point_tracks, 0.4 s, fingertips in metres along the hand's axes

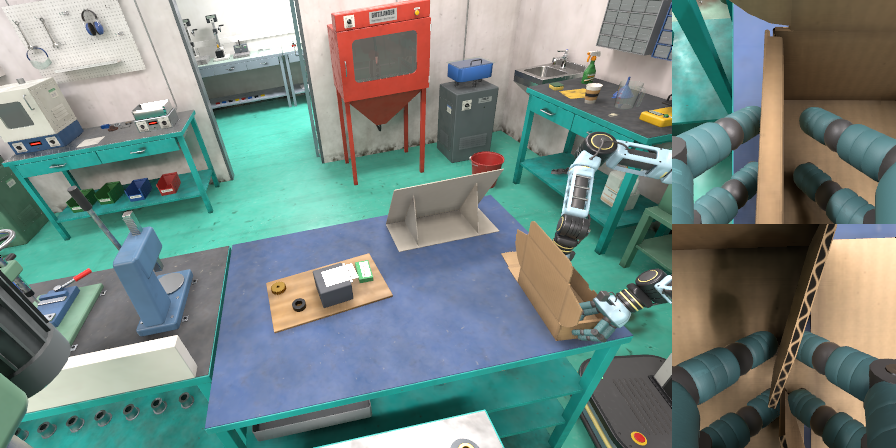R 692 187 1164, -5 81 59, -3 -59 81, 4, tips 19 -11 130, 19 10 129, -19 9 127, -19 -7 127. L 680 297 987, -66 62 42, -4 -59 81, 17, tips 18 16 130, 19 -17 130, -19 -17 130, -19 14 129. Base. Camera 936, -13 -80 -58
0: (557.2, 251.5, 1.093)
1: (543.9, 281.5, 1.154)
2: (540.2, 276.3, 1.173)
3 thumb: (0.019, -0.011, 0.130)
4 index: (0.019, 0.010, 0.129)
5 middle: (-0.019, 0.009, 0.127)
6 ring: (-0.019, -0.007, 0.127)
10: (617.4, 305.7, 0.937)
11: (571.3, 322.7, 1.002)
12: (579.0, 333.4, 0.972)
13 thumb: (0.018, 0.016, 0.130)
14 index: (0.019, -0.017, 0.130)
15 middle: (-0.019, -0.017, 0.130)
16 ring: (-0.019, 0.014, 0.129)
base: (0.000, 0.000, 0.000)

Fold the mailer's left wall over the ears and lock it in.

0: (556.9, 250.7, 1.095)
1: (544.2, 281.5, 1.152)
2: (539.6, 275.2, 1.176)
3 thumb: (0.019, -0.015, 0.131)
4 index: (0.019, 0.014, 0.130)
5 middle: (-0.019, 0.014, 0.130)
6 ring: (-0.019, -0.014, 0.130)
10: (617.5, 310.1, 0.942)
11: (572.2, 328.1, 0.998)
12: (576.5, 334.0, 0.981)
13 thumb: (0.018, 0.008, 0.127)
14 index: (0.019, -0.001, 0.124)
15 middle: (-0.019, -0.002, 0.124)
16 ring: (-0.019, 0.002, 0.124)
